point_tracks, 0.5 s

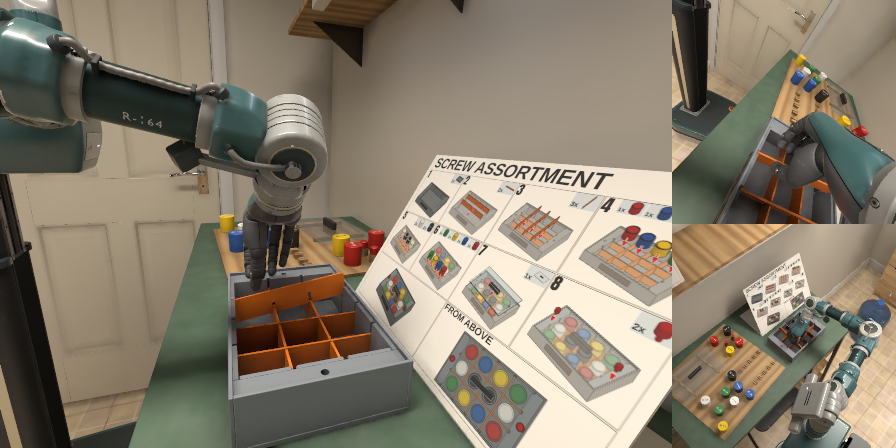R -118 74 466, -14 96 24, -30 -27 91, 21, tips 15 29 124, 21 64 125, 4 66 125, -12 66 122, -28 68 109. Base. Camera 1162, 3 -97 -25
0: (260.3, 192.3, 0.436)
1: (254.9, 280.0, 0.447)
2: (252.8, 268.1, 0.484)
3: (0.015, 0.029, 0.124)
4: (0.021, 0.064, 0.125)
5: (0.004, 0.066, 0.125)
6: (-0.012, 0.066, 0.122)
7: (-0.028, 0.068, 0.109)
base: (0.000, 0.000, 0.000)

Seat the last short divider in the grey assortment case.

0: (258.9, 207.0, 0.440)
1: (253.6, 293.8, 0.450)
2: (251.5, 280.6, 0.488)
3: (0.015, 0.028, 0.124)
4: (0.021, 0.065, 0.125)
7: (-0.027, 0.068, 0.109)
base: (0.000, 0.000, 0.001)
